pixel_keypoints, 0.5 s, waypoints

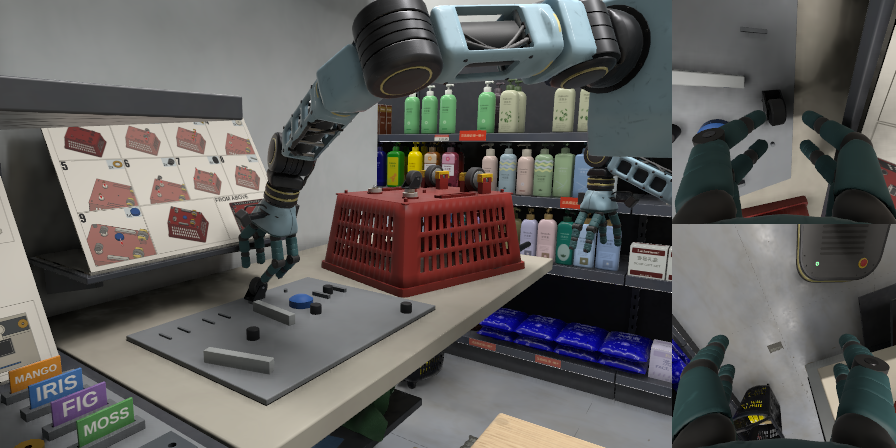R 650 47 1240, 1 99 17, -85 9 -51, 112, tips 19 -66 131, 19 66 131, -19 66 131, -19 -66 131. L -134 78 919, -27 89 38, -73 -44 52, 37, tips 18 26 131, 19 -27 131, -19 -26 131, -19 26 131. Base. Camera 303, 0 -99 -17

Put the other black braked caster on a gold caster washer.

R761456500772522500741531500 L442508504416580504439606502t500500500i500500500m500500500r500500500 B500500500
